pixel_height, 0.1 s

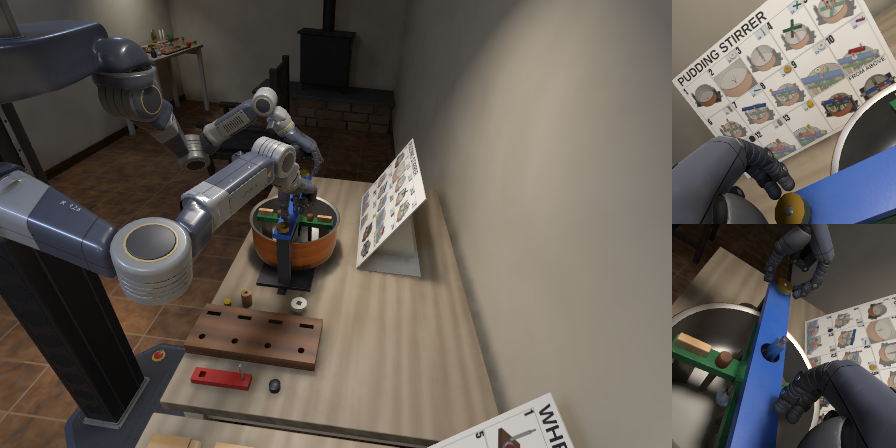R -77 493 733, 0 100 0, 36 0 93, 39, tips 20 23 124, 24 77 126, 6 76 126, -10 40 66, -21 39 59. L -69 496 989, 0 100 0, -100 0 -7, 44, tips 15 -17 125, 23 -76 126, 6 -77 126, -10 -40 66, -21 -39 60. Base. Camera 696, 4 57 82, 100 -7 0

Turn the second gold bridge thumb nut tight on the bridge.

R295218202500500500501t494499499r500500500l501500500 L303170200500500500501t500501500r500500499l500500500 B500500500
